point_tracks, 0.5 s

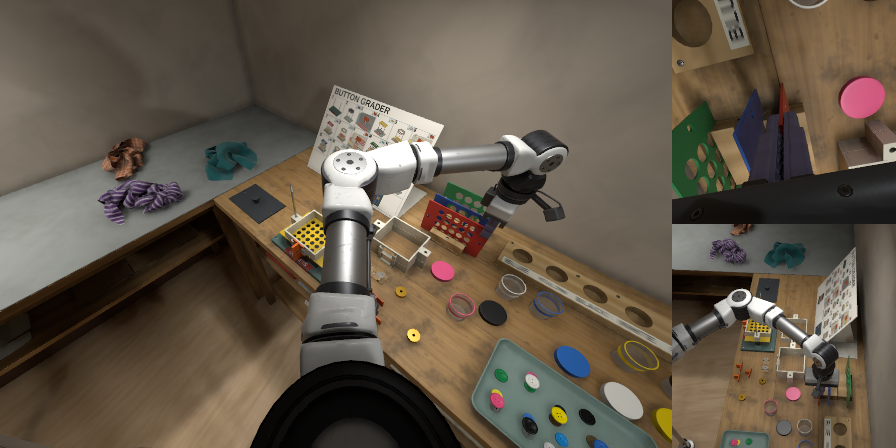R 376 20 643, 0 68 73, -69 53 -50, 3. Base. Head 10 47. Camera 593, 0 -68 -73
0: (510.1, 194.4, 0.555)
1: (487.9, 228.7, 0.649)
2: (484.3, 233.6, 0.637)
base: (0.000, 0.000, 0.000)
head: (0.169, 0.822)

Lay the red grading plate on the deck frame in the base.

0: (536.4, 179.0, 0.485)
1: (508.7, 217.3, 0.583)
2: (506.9, 223.3, 0.572)
head: (0.172, 0.821)
